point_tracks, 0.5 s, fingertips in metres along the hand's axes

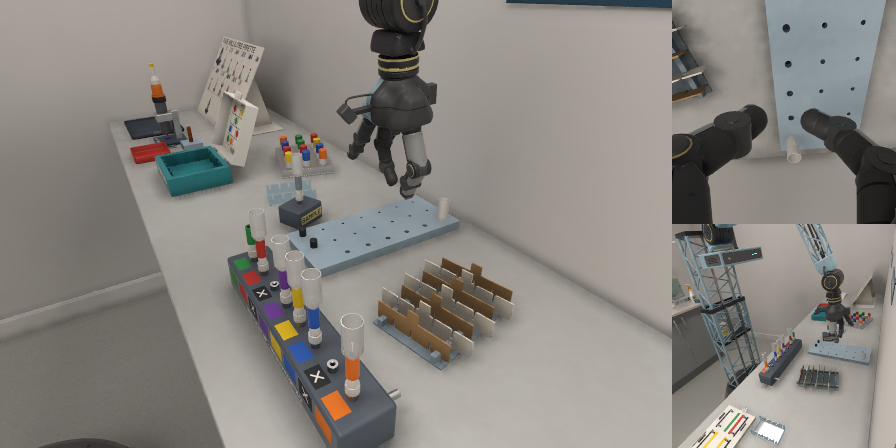R 108 -76 719, 9 83 56, -39 -49 78, 28, tips 0 -26 175, 30 122 159, 0 25 178, -30 122 159. Base. Camera 434, -2 -87 -50
0: (397.7, 110.3, 0.652)
1: (405.3, 184.2, 0.700)
2: (391.2, 173.0, 0.737)
3 thumb: (0.000, -0.026, 0.175)
4 index: (0.030, 0.122, 0.159)
5 middle: (0.000, 0.025, 0.178)
6 ring: (-0.030, 0.122, 0.159)
base: (0.000, 0.000, 0.000)

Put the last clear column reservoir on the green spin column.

0: (442.4, 119.0, 0.718)
1: (449.4, 184.8, 0.769)
2: (433.2, 174.8, 0.805)
3 thumb: (0.000, -0.027, 0.175)
4 index: (0.030, 0.126, 0.156)
6 ring: (-0.030, 0.125, 0.156)
